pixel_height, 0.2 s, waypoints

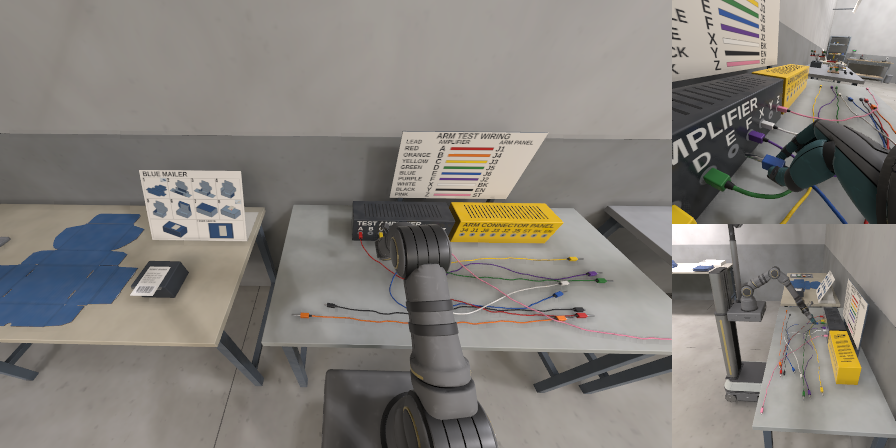R 262 691 590, 1 77 64, 100 -1 -1, 2, tips 13 29 104, 13 51 105, 5 37 53. Base. Camera 760, 0 70 71, 100 0 0

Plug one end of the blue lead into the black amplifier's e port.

R403242056500503500498t501509497i502492497m500500501 B500500500
